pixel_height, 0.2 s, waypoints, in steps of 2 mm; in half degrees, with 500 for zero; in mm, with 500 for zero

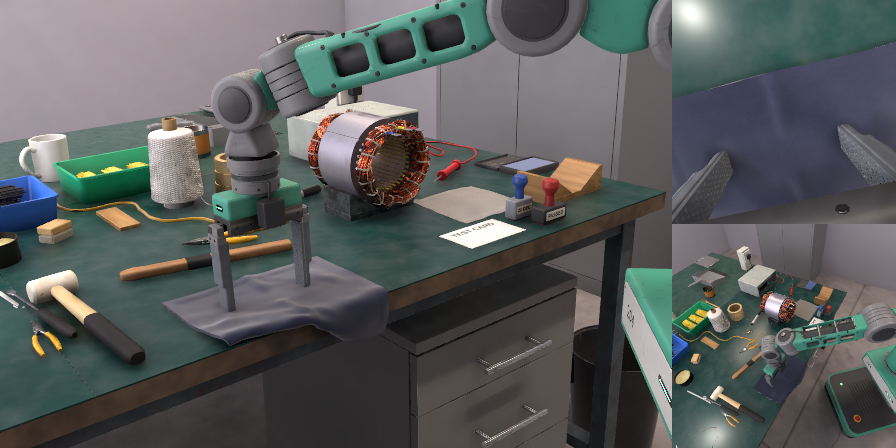R -115 419 936, 2 100 -1, 82 0 58, 108. Camera 1194, -1 33 94, 100 5 0

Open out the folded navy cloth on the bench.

R264290386501500501501
